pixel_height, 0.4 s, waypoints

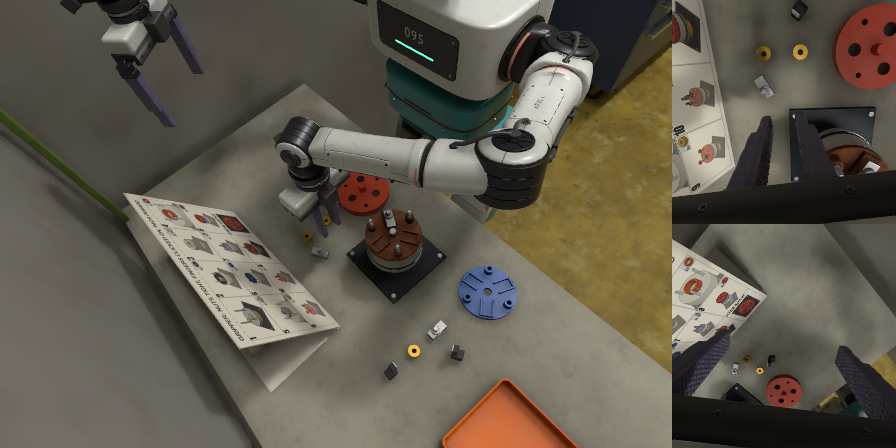R -381 504 606, 0 100 0, 23 0 97, 128. L -138 733 422, -1 100 -1, 70 1 71, 27. Base. Camera 866, -14 86 49, 99 16 0

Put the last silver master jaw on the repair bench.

R181092362 L367207174501551498500
